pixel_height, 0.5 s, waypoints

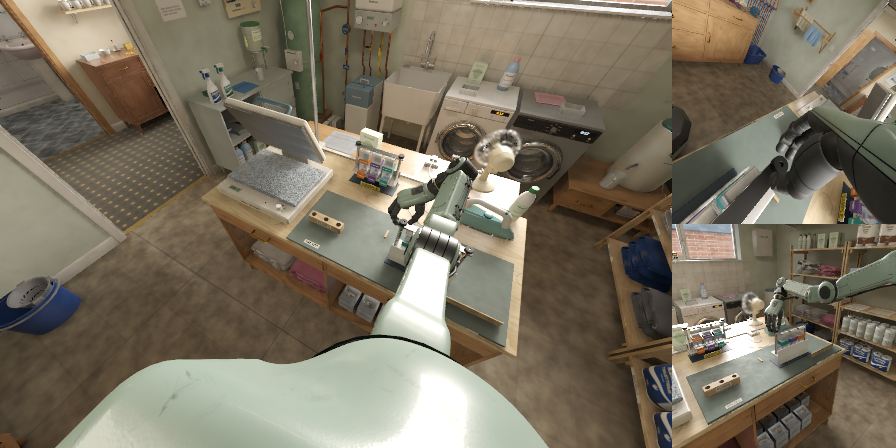R 259 687 577, 0 100 0, -98 0 17, 32, tips 20 30 149, 31 82 150, 8 82 150, -13 49 80. Base. Camera 944, 0 78 63, 100 0 0

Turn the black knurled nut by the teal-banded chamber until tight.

R403219257500525500489t500502500i500490500m500494499r500500500 B500500500
